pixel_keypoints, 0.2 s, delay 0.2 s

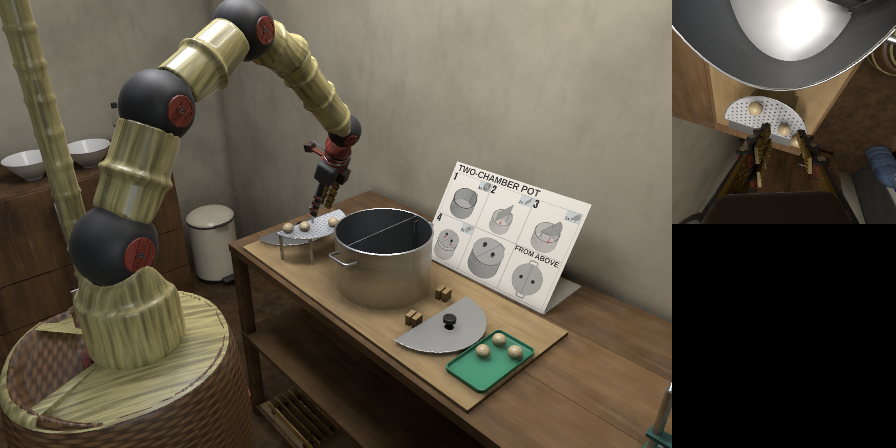R -44 -53 1508, -24 63 74, -53 55 -64, 41. Base. Camera 860, -3 -89 -46

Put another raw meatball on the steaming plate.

R527424432521463437508481436 B500500500
